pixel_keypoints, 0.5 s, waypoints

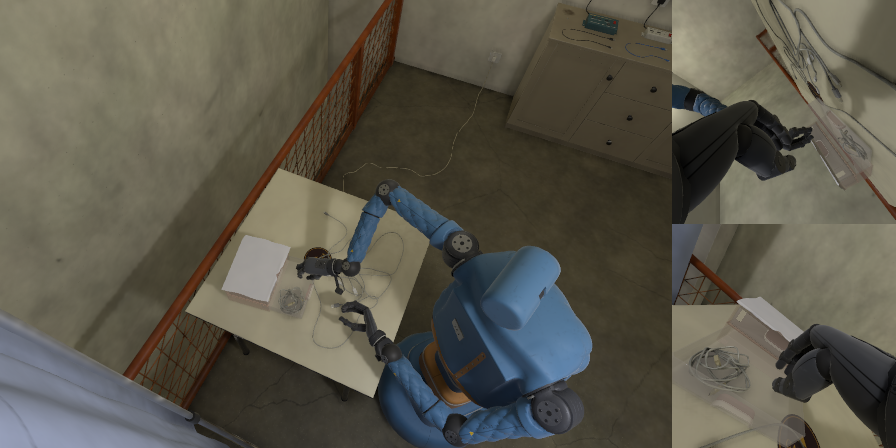R -120 203 1652, -39 40 83, -88 -41 -22, 13, tips 17 32 124, 25 62 125, 6 62 124, -13 40 67. L 30 331 1542, -96 -19 19, -27 82 -51, 17, tips 17 -30 123, 25 -63 125, 6 -64 124, -14 -64 121. Camera 2377, 3 -52 -85

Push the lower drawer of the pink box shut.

R479561500474580501463572499t552540477i506564488m500559500r499523545 L539645500506638502509628498t500500500i500500500m500499500r500499500
